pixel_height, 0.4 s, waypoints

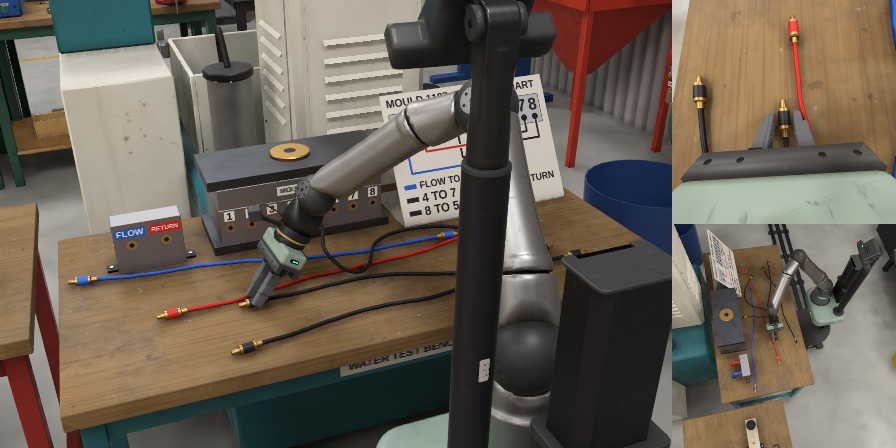R -174 751 1179, -53 82 -22, -38 0 92, 26. Camera 774, -1 46 89, 100 3 0

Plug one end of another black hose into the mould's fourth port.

R256297017500499500474
